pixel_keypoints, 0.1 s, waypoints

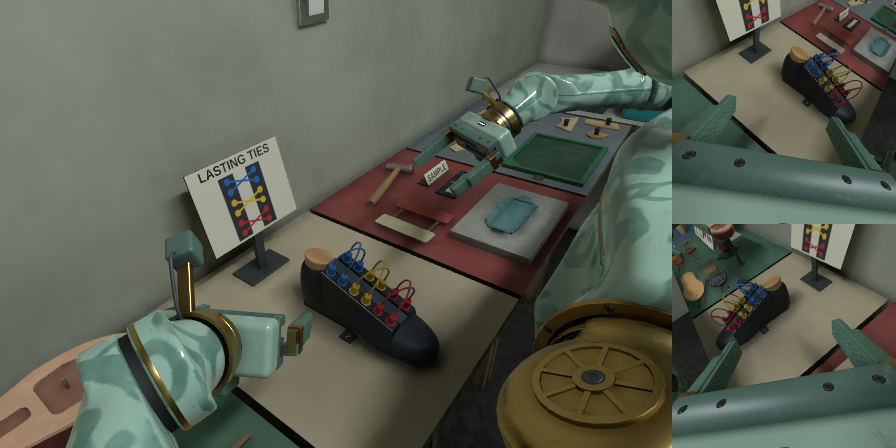R 178 -88 771, -77 63 4, -36 -49 80, 110. L -93 106 495, 14 1 99, 99 5 -14, 110. Base. Camera 549, -3 -83 -55

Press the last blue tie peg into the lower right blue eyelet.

R654357499622447499581403500 L368684497473647496359633499 B500500500
